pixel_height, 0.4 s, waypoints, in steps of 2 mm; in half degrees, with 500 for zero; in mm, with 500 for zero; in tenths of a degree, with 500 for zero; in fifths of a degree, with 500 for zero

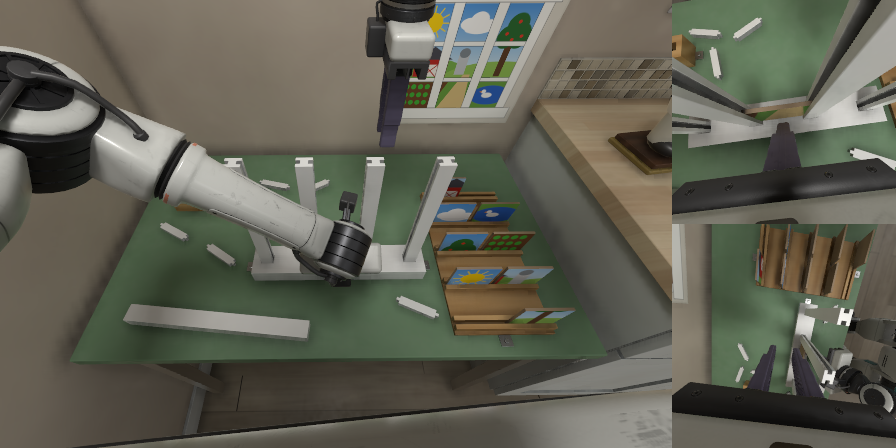R 83 291 410, -1 100 0, 1 0 -100, 30. L 7 545 298, 0 91 41, 100 0 1, 0. Base. Head -5 53. Camera 1339, 0 80 60, 100 0 0

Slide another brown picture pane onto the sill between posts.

R435158501500500500500 L327270407503500500501 B500500500 E500500
